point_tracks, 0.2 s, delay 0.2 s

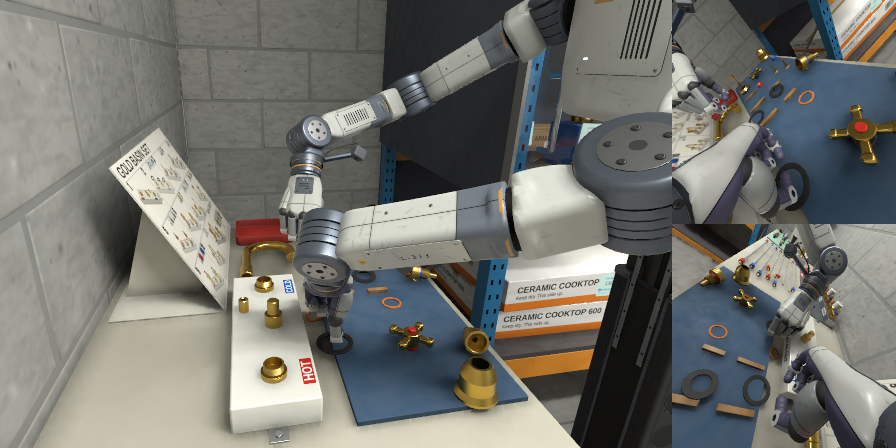R -48 46 829, -1 94 35, -5 35 -94, 9, tips 18 30 107, 18 64 107, 6 43 74, -10 40 66, -21 39 60. L 3 172 688, -2 94 35, -5 35 -94, 9, tips 17 -30 107, 18 -64 107, 6 -43 75, -10 -40 66, -21 -39 60. Base. Camera 416, 2 -94 -35
0: (309.5, 186.9, 0.787)
1: (310.7, 244.1, 0.843)
2: (309.1, 250.2, 0.816)
3: (0.018, 0.030, 0.107)
4: (0.018, 0.064, 0.107)
5: (0.006, 0.043, 0.074)
6: (-0.010, 0.040, 0.066)
7: (-0.021, 0.039, 0.060)
10: (338.6, 262.9, 0.646)
11: (336.2, 336.1, 0.675)
12: (337.1, 325.7, 0.702)
13: (0.017, -0.030, 0.107)
14: (0.018, -0.064, 0.107)
15: (0.006, -0.043, 0.075)
16: (-0.010, -0.040, 0.066)
17: (-0.021, -0.039, 0.060)
base: (0.000, 0.000, 0.000)

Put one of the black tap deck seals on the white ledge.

0: (318.3, 221.5, 0.769)
1: (318.8, 277.6, 0.825)
2: (317.4, 285.0, 0.798)
3: (0.018, 0.029, 0.107)
7: (-0.021, 0.040, 0.060)
10: (338.2, 268.8, 0.651)
11: (335.9, 341.3, 0.679)
12: (336.7, 330.7, 0.706)
13: (0.018, -0.030, 0.107)
14: (0.018, -0.064, 0.108)
15: (0.006, -0.044, 0.074)
16: (-0.010, -0.041, 0.066)
